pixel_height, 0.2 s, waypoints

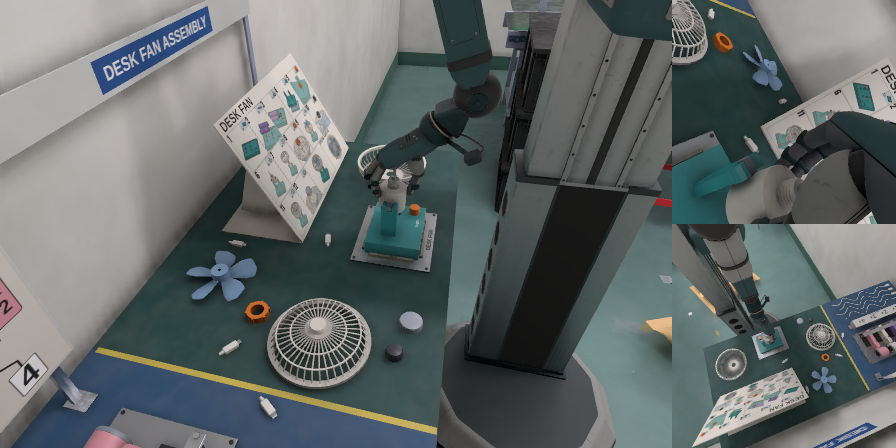R 96 481 696, -5 98 20, -100 -5 -3, 46, tips 16 16 124, 21 76 125, 4 77 126. Base. Camera 608, -2 63 78, 100 4 0

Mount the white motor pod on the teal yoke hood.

R392193117500500500486t503527494i499483497m501490497 B500500500
